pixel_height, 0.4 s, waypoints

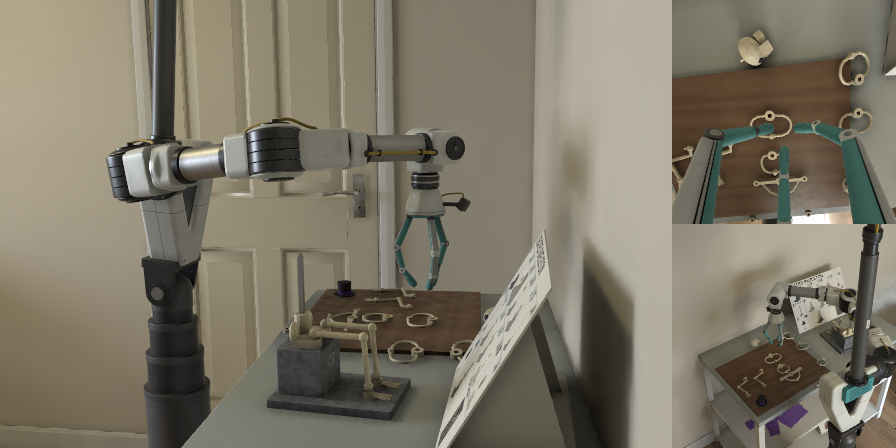R 182 376 1549, -1 100 0, -73 0 -68, 35, tips 0 -24 200, 20 11 199, -20 12 199. Camera 485, 0 16 99, 100 3 0

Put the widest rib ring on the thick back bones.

R432297067500500499501t500500500i500500500m500500500
